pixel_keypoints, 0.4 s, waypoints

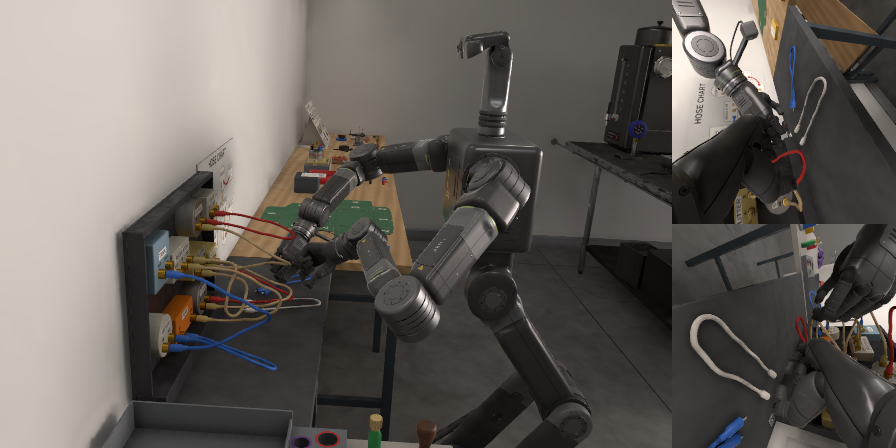R -163 153 1602, -66 74 14, 13 30 -95, 10, tips 18 30 106, 17 65 108, 7 43 75, -10 40 66, -21 39 60. L -87 145 1489, -72 70 0, 28 29 -92, 10, tips 17 -29 106, 18 -65 108, 7 -44 74, -10 -40 66, -21 -39 60. Base. Camera 1513, 4 -95 -29

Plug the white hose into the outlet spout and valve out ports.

R458539512425582502428591498t500499500i500500500m500500500r500500500l500500500 L499535511465588513463583509t500500500i500500500m500500499r500501500l500500500 B500501500
